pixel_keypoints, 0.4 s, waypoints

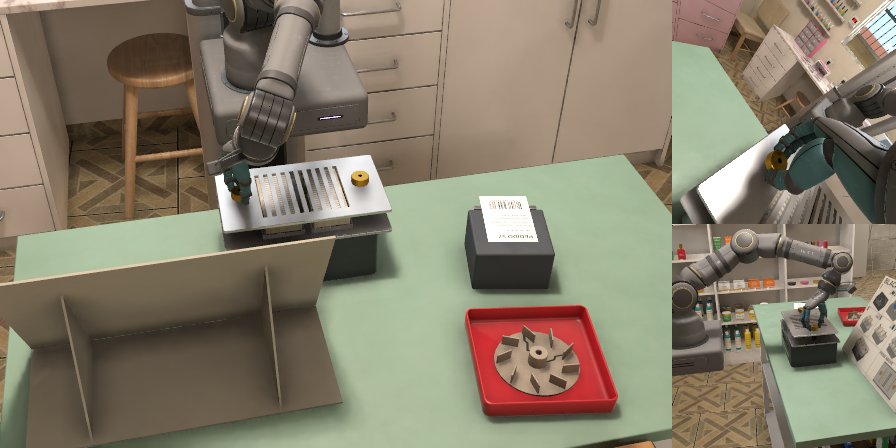R -146 -50 1365, 1 77 63, -42 -57 70, 23, tips 12 21 104, 21 57 105, 6 57 105. Base. Camera 1748, 0 -77 -64

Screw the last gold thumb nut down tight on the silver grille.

R398352499420455505388446492t500493500i500506500m500508500 B500500500
